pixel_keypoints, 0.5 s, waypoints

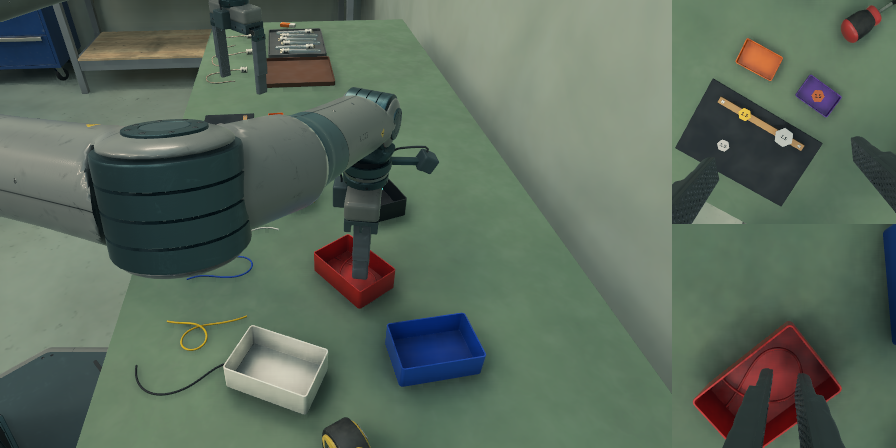R 41 66 788, -1 78 62, -12 62 -78, 23. L -216 -335 1125, -1 78 62, 71 44 -55, 128. Camera 587, 1 -78 -62

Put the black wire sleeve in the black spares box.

R476464383477547399472576395 L400203499426297500388270500
